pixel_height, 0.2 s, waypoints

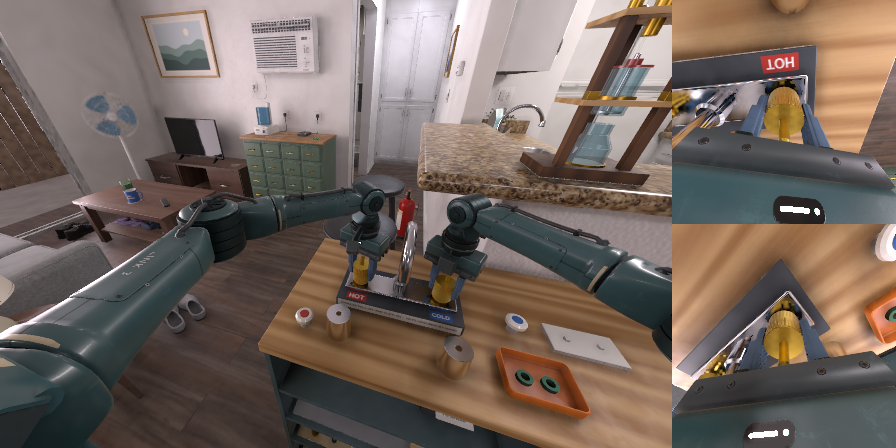R 258 421 404, 0 100 0, 71 0 -70, 43. L 67 422 465, 0 100 0, -80 0 60, 44. Base. Camera 496, 0 51 86, 100 0 0

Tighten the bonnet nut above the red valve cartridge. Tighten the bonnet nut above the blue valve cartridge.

R443287077500500501515 L361270076500500500514 B500500500
